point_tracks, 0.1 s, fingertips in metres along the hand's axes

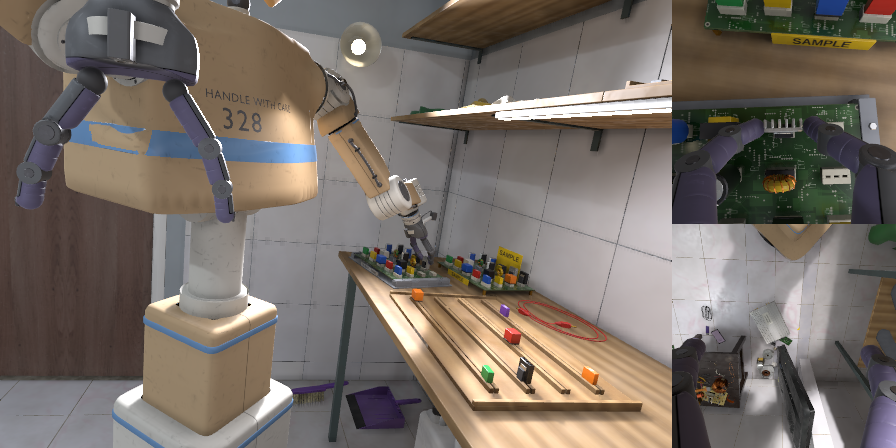R -166 -20 339, -11 98 19, 98 7 20, 126, tips 0 -74 146, 0 74 147. L 297 114 1375, 37 85 38, 40 22 -89, 31, tips 0 24 146, 0 -24 146. Base. Camera 1204, 11 -97 -19
0: (134.5, 42.0, 0.316)
1: (31.3, 190.0, 0.325)
2: (224.2, 205.1, 0.353)
3 thumb: (0.000, -0.074, 0.146)
4 index: (0.000, 0.074, 0.147)
10: (413.9, 226.9, 1.330)
11: (429.4, 259.9, 1.353)
12: (420.3, 255.2, 1.398)
13 thumb: (0.000, 0.024, 0.146)
14 index: (0.000, -0.024, 0.146)
base: (0.000, 0.000, 0.000)

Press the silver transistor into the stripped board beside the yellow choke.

0: (134.6, 42.0, 0.316)
1: (31.6, 190.0, 0.325)
2: (224.4, 205.0, 0.354)
10: (413.9, 226.8, 1.330)
11: (429.7, 260.0, 1.351)
12: (420.0, 255.1, 1.400)
13 thumb: (0.000, 0.026, 0.146)
14 index: (0.000, -0.025, 0.146)
